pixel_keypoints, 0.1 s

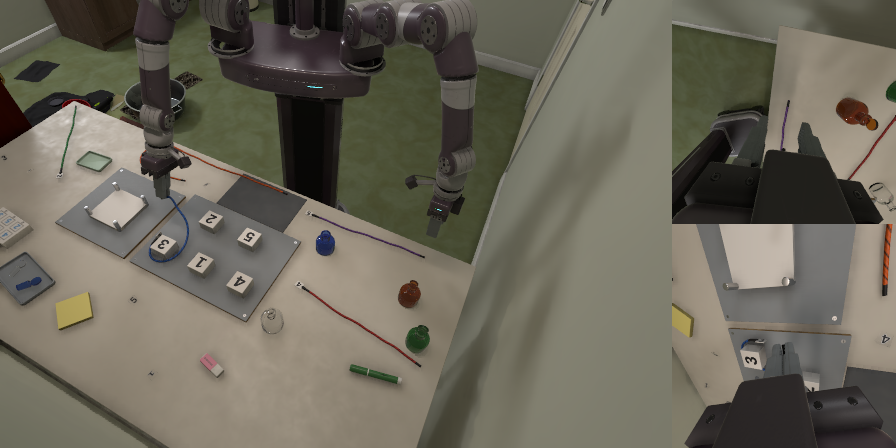R -486 -88 1131, -19 80 57, 31 -51 81, 5. L 263 4 1066, -2 65 76, -47 66 -59, 44. Base. Camera 956, 5 -61 -79

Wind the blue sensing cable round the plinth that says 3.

R310398495311459497314454491 L608453500 B500500500
